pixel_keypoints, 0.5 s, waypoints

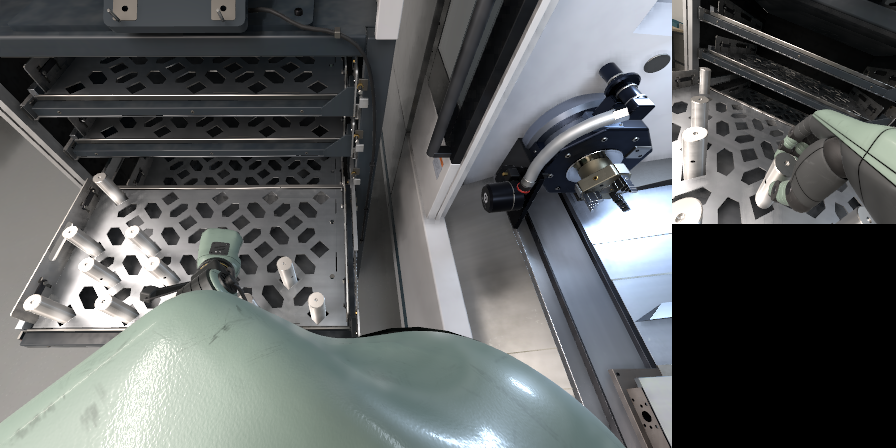R -279 88 721, -28 39 88, 0 -91 41, 29, tips 19 31 149, 31 79 150, 7 79 150, -14 52 67. Base. Head 45 57. Camera 811, 0 -54 -84

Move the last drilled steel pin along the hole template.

R376537497379573501381551493t503528492i498487496m500485494r500500501 B500500500
